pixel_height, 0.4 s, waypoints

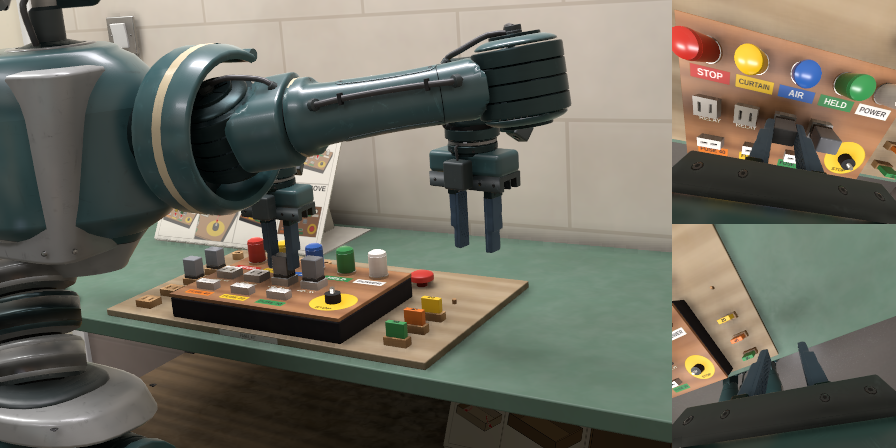R 154 367 1236, -1 100 0, 73 0 -69, 39. L -122 441 1465, 0 100 0, 84 0 -55, 27. Base. Camera 530, -2 26 97, 100 9 0

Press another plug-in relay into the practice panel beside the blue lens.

R476239163 L282259089500500500510 B500500500
